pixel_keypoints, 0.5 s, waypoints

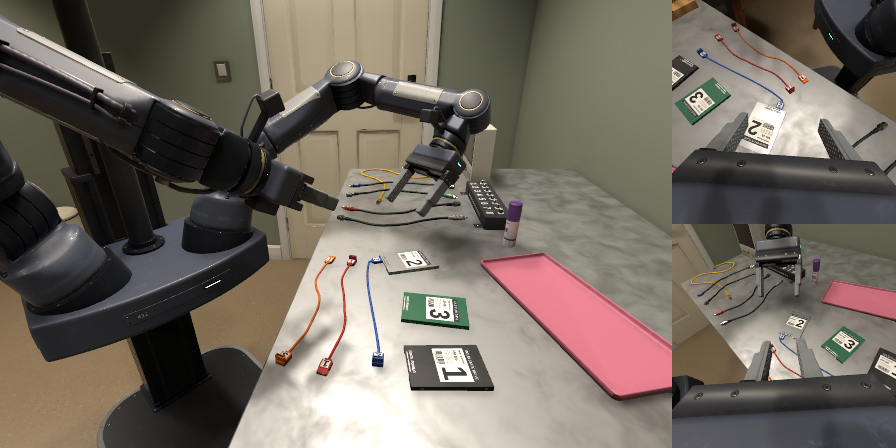R -23 -39 547, 66 22 72, 64 34 -69, 32. L 141 -44 713, -59 81 -1, -45 -32 84, 92. Camera 377, -5 -91 -42

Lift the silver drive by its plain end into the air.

R429418518480450515501465515 L628428413578488471600525456
